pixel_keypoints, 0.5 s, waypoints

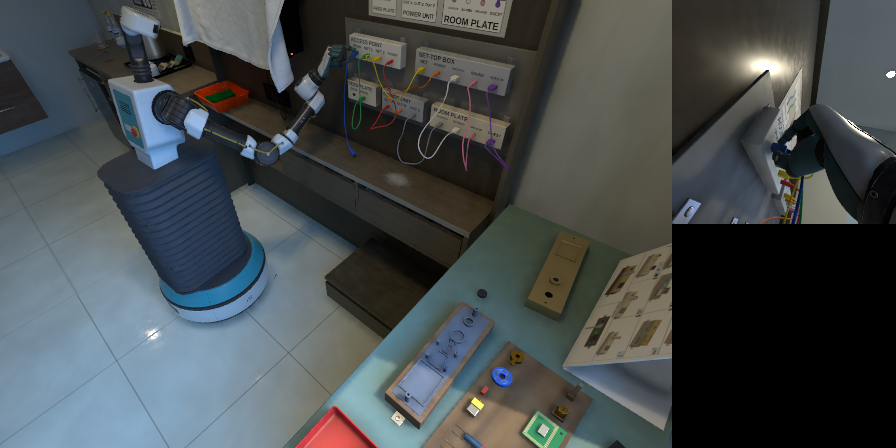R 61 -639 1375, 99 -5 -12, -11 -77 -63, 3, tips 17 35 124, 16 60 127, 6 45 63, -10 43 56, -22 41 51. Base. Camera 1643, -7 -73 -68

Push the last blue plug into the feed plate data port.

R472261522503266526503252523t499490501i500510499m500498507r500498509l501498507 B500500499
